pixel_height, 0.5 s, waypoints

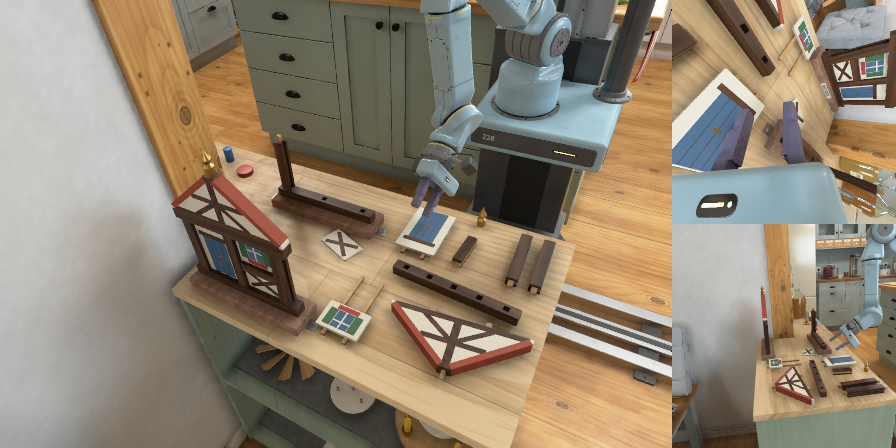R 108 607 723, -48 53 -70, -53 -81 -25, 36. Base. Camera 716, -6 67 74, 100 9 0

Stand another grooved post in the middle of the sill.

R474225092479539447500
